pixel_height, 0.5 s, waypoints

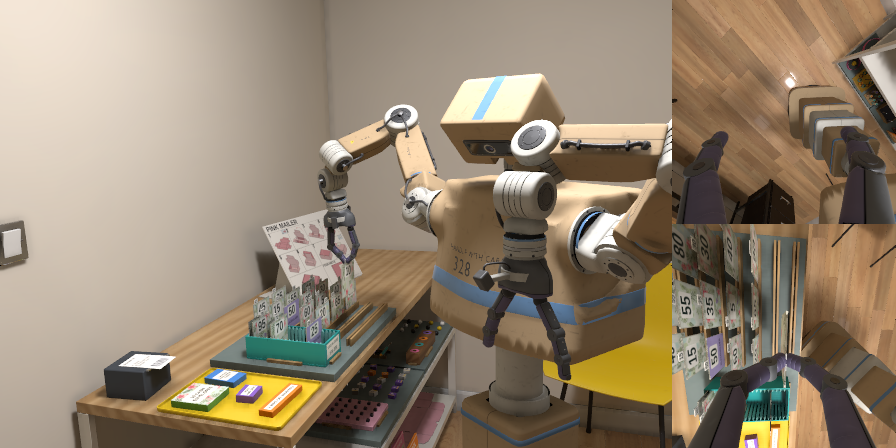R 7 416 1744, 11 99 8, 92 -7 -38, 0, tips 0 -4 145, 0 7 146. L 260 364 876, 0 100 0, -49 0 87, 126, tips 0 75 146, 0 -74 147. Base. Camera 659, -1 18 98, 100 5 0

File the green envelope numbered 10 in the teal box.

R326270250491501503500t500523486i500465477 L523352295500500500500 B500500500
